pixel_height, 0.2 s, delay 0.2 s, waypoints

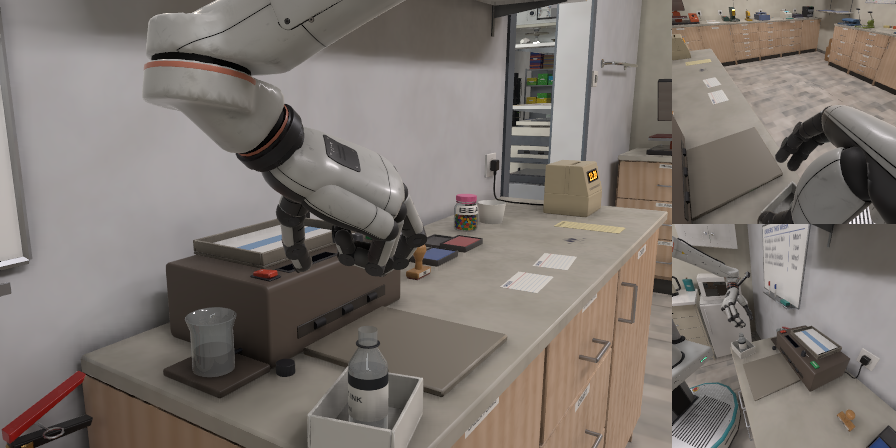R 4 182 669, -7 84 54, 99 0 13, 68, tips 21 21 177, 33 111 178, 9 111 178, -14 57 94, -30 55 84. Camera 394, 0 21 98, 100 2 0

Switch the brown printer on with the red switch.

R286226221503471500499t500499500i501500500r500500500l500500500
